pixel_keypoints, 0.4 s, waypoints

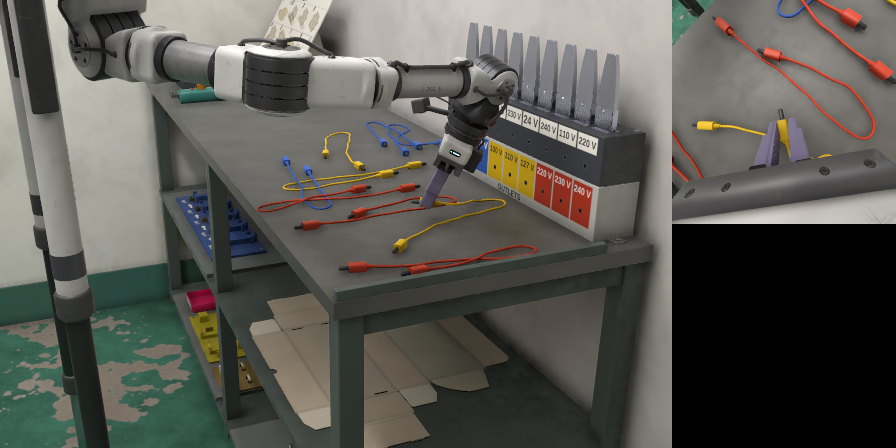R 156 -43 1344, -40 82 41, 21 -35 91, 13. Base. Camera 489, -1 -93 -36

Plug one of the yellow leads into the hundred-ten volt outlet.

R629342483600430509608426496 B500500500
